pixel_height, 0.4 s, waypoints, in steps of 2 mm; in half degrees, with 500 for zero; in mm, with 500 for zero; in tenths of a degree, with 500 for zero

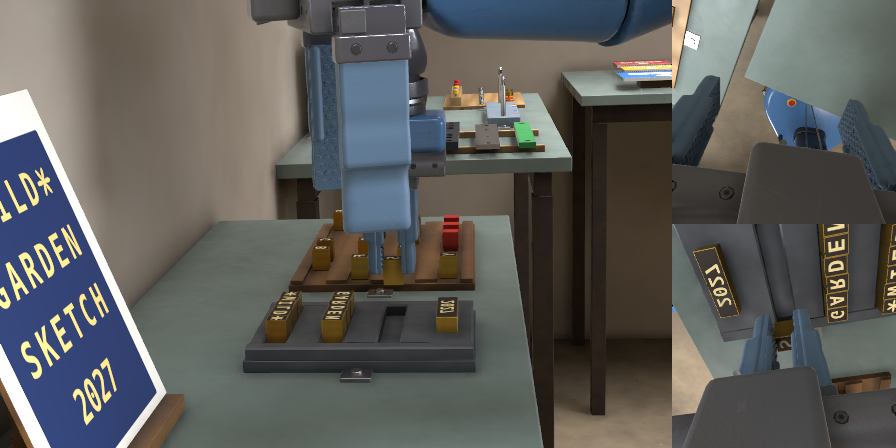R 37 237 920, 0 100 0, -99 0 12, 16. L 5 97 521, 0 100 0, -14 0 99, 94. Base. Camera 1125, -1 22 98, 100 5 0

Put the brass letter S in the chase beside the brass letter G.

R394283432500500501484 L355182514 B500500500
